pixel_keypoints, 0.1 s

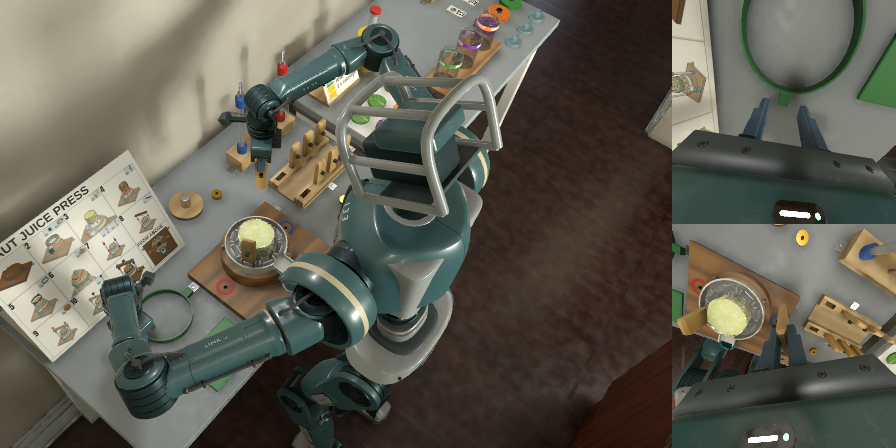R -180 -145 1474, -11 55 83, -4 -84 55, 11. L -463 253 1405, -12 55 82, 79 55 -26, 39. Base. Camera 1395, 11 -56 -82

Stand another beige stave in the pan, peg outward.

R414374460413432463417421461 L291628500 B500500500
